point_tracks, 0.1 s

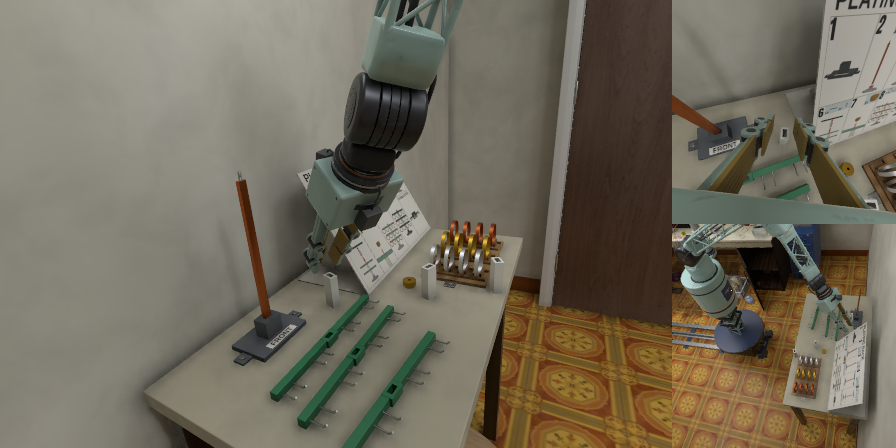R -21 65 701, -24 60 76, 83 -28 48, 39. Camera 404, -10 -94 -33
0: (339.6, 218.8, 0.610)
1: (311.7, 260.7, 0.687)
2: (337.1, 251.0, 0.716)

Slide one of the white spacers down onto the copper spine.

0: (340.1, 217.2, 0.616)
1: (312.5, 259.8, 0.691)
2: (338.1, 251.0, 0.720)
